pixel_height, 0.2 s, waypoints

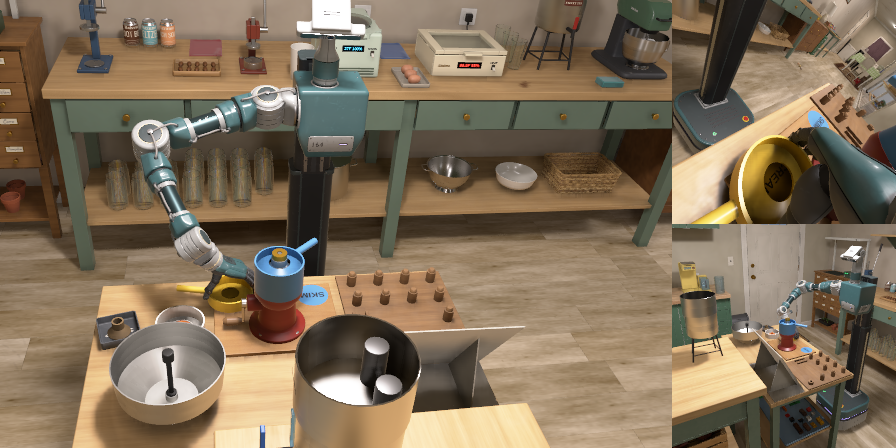R -198 1169 1373, 0 100 -1, 87 1 50, 96, tips 16 -25 116, 21 111 121, 4 109 125, -13 104 121, -28 102 103. Base. Camera 1209, 4 56 83, 100 -8 0

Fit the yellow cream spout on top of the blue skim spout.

R230290040t498505502i500493503m500490502r500498501l500500500 B500500500
